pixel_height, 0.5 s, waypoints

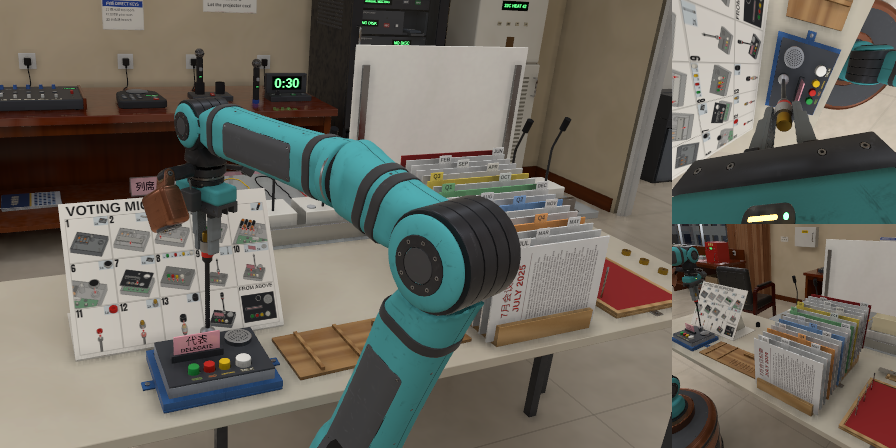R -202 491 1108, 1 100 0, 78 -1 -62, 24. Base. Camera 737, 2 37 93, 100 -7 0

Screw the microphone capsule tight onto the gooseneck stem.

R206244246500540501476 B500500500
